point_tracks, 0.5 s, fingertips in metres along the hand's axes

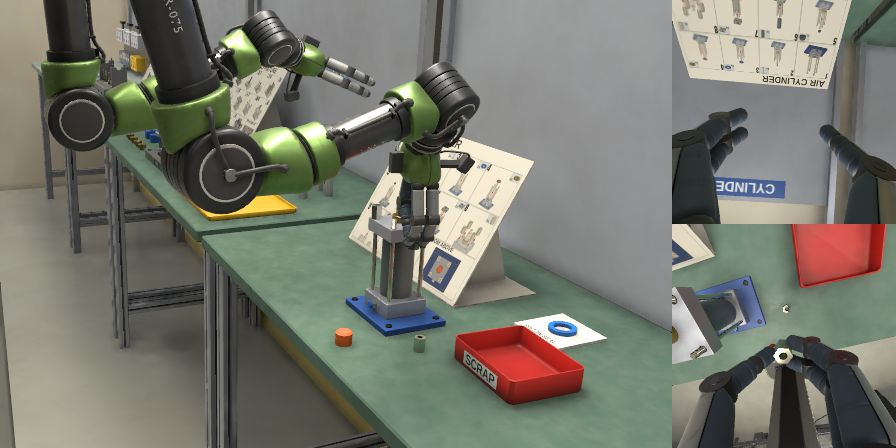R 119 18 1215, -4 95 30, 28 30 -91, 9, tips 0 -17 145, 12 11 147, -12 8 146. L 34 -275 1538, 81 29 51, -43 -29 85, 80, tips 0 49 146, 12 -48 147, -12 -48 147. Base. Camera 569, 4 -95 -30
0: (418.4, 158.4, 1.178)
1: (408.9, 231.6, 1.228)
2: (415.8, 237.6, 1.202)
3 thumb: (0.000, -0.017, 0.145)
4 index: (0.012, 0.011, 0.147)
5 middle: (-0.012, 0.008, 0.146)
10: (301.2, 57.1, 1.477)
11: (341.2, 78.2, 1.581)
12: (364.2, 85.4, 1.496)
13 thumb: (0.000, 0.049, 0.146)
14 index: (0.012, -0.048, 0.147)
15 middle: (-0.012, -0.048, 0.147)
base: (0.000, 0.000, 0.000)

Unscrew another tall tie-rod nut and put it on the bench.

0: (403.8, 246.6, 1.202)
1: (396.5, 316.5, 1.247)
2: (400.9, 321.6, 1.228)
3 thumb: (0.000, -0.009, 0.142)
4 index: (0.012, 0.001, 0.143)
5 middle: (-0.012, 0.003, 0.145)
10: (301.3, 57.3, 1.479)
11: (341.2, 78.3, 1.582)
12: (364.3, 85.5, 1.497)
